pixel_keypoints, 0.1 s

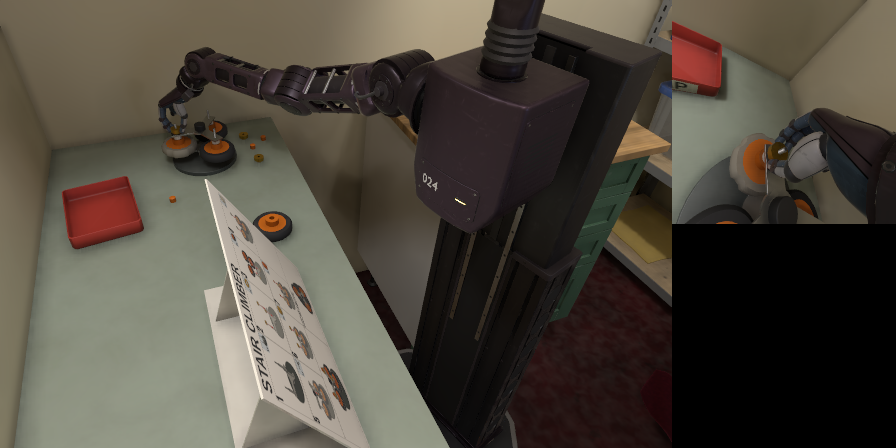R -409 -247 1262, -1 76 65, -97 -17 18, 18, tips 15 24 104, 20 57 105, 5 54 105, -8 34 49, -18 34 44. Base. Camera 746, 2 -76 -65

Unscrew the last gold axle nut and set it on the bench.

R331289500345356502336355497t500505499i500497499m500498499r500500501l500500501 B500500500
